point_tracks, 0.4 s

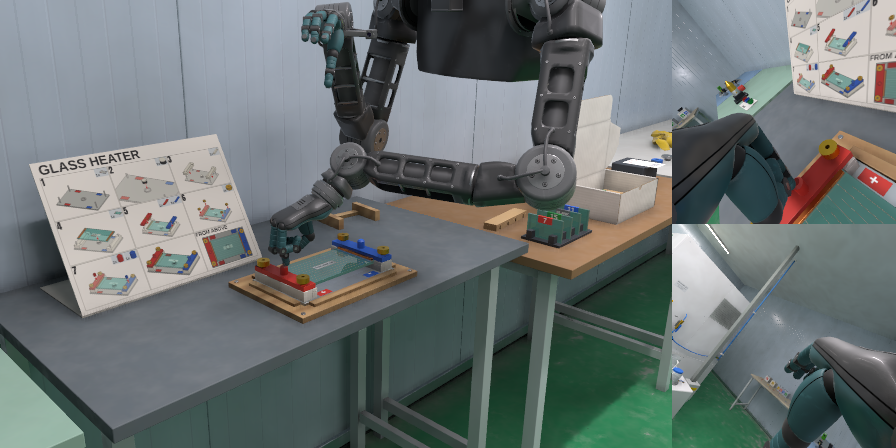R -20 -294 1199, -11 89 -45, -10 -46 -88, 96, tips 15 -12 123, 21 106 124, 4 106 125, -13 107 122. L -97 71 1281, -15 96 25, 89 2 46, 0, tips 21 -44 80, 18 -43 123, 6 -44 74, -10 -40 66. Base. Camera 546, 0 -95 -31
0: (331.3, 9.6, 1.253)
1: (327.4, 80.2, 1.250)
2: (320.3, 36.5, 1.148)
3: (0.015, -0.012, 0.123)
4: (0.021, 0.106, 0.124)
5: (0.004, 0.106, 0.125)
6: (-0.013, 0.107, 0.122)
10: (292.4, 199.6, 1.251)
11: (289.1, 260.0, 1.286)
12: (279.4, 260.1, 1.277)
13: (0.021, -0.044, 0.080)
14: (0.018, -0.043, 0.123)
15: (0.006, -0.044, 0.074)
16: (-0.010, -0.040, 0.066)
base: (0.000, 0.000, 0.000)

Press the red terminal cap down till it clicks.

0: (331.8, 9.8, 1.255)
1: (327.9, 80.4, 1.252)
2: (320.8, 36.9, 1.150)
10: (295.2, 212.2, 1.260)
11: (293.4, 271.9, 1.295)
12: (283.8, 272.3, 1.286)
13: (0.022, -0.045, 0.080)
14: (0.016, -0.051, 0.126)
15: (0.006, -0.043, 0.074)
